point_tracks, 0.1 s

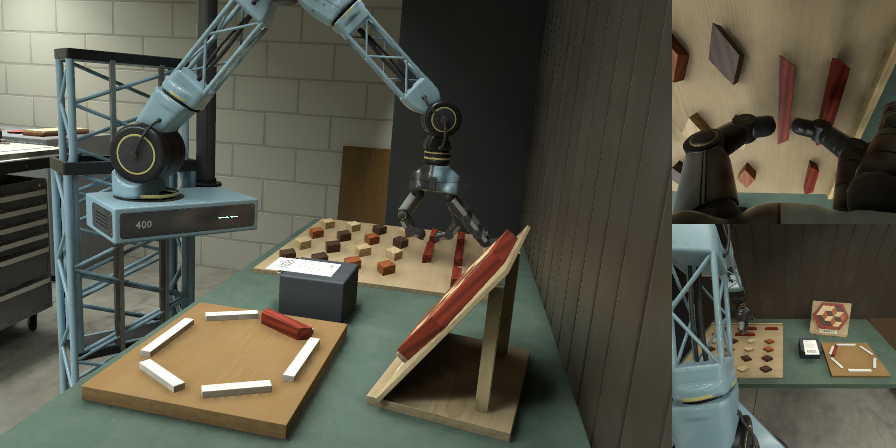R 220 34 1355, -5 98 21, 97 10 -22, 18, tips 0 -22 158, 30 124 157, 0 19 160, -30 125 157. Base. Camera 361, 6 -98 -21
0: (433.3, 187.0, 1.330)
1: (420.5, 236.6, 1.359)
2: (436.9, 238.4, 1.351)
3: (0.000, -0.022, 0.158)
4: (0.030, 0.124, 0.157)
5: (0.000, 0.019, 0.160)
6: (-0.030, 0.125, 0.157)
base: (0.000, 0.000, 0.000)

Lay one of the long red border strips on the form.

0: (433.4, 189.7, 1.331)
1: (420.8, 239.2, 1.361)
2: (437.0, 240.9, 1.353)
4: (0.030, 0.124, 0.158)
6: (-0.030, 0.124, 0.157)
